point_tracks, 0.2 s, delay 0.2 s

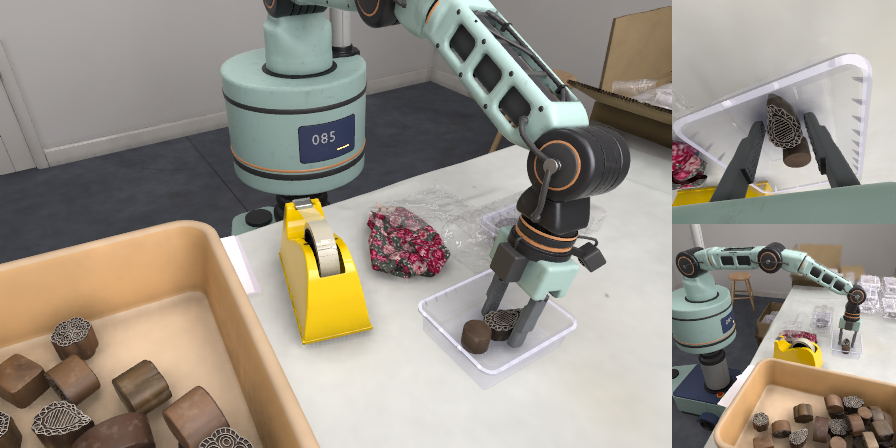R 208 133 624, -18 85 49, 35 53 -78, 44. Camera 473, -1 -82 -57
0: (535.6, 249.9, 0.565)
1: (484.5, 311.0, 0.649)
2: (515.3, 346.1, 0.599)

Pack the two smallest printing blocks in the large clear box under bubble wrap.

0: (542.3, 235.3, 0.554)
1: (489.8, 299.6, 0.638)
2: (521.6, 334.2, 0.588)
